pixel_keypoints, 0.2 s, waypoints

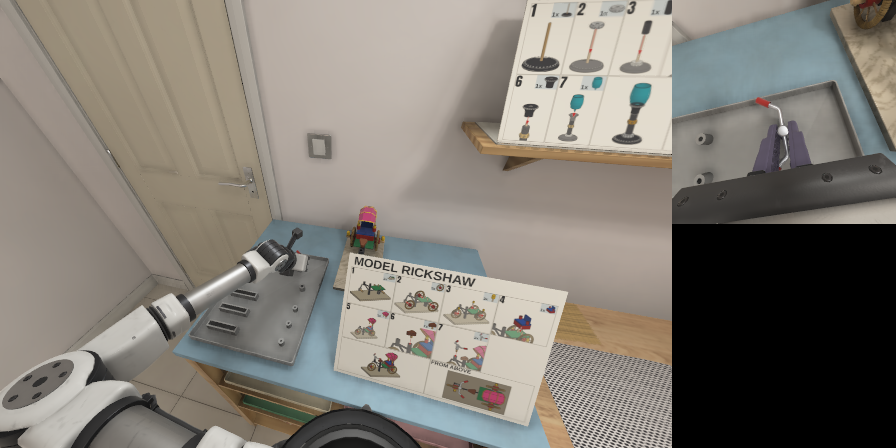R -127 135 771, 15 25 96, 97 14 -19, 13. Base. Head 9 38. Camera 627, 0 -79 -62

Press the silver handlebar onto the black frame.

R450546485459552486465553489 B500500500
